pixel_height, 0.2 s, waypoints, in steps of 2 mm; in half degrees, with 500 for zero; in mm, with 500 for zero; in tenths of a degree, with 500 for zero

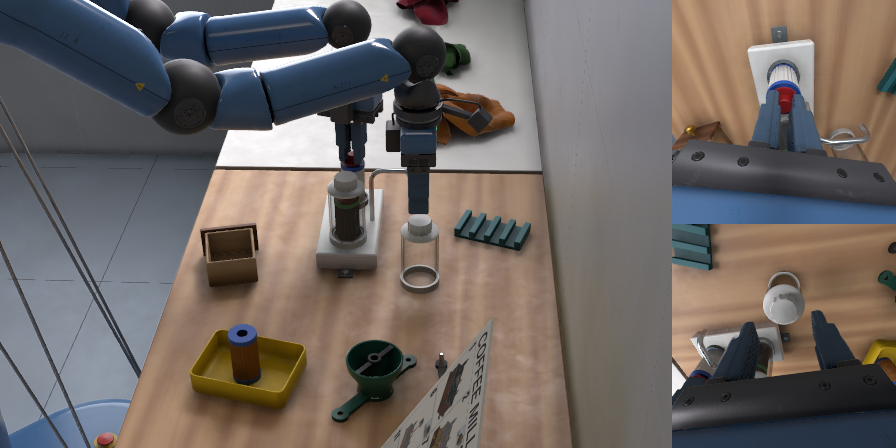R 84 866 1334, 0 100 1, -7 1 -100, 58. L -12 904 1519, 0 100 0, 93 0 -38, 14. Base. Camera 1831, -2 57 82, 100 4 0

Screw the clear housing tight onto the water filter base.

R418192482500500500500 L351158457500500500486 B500500500
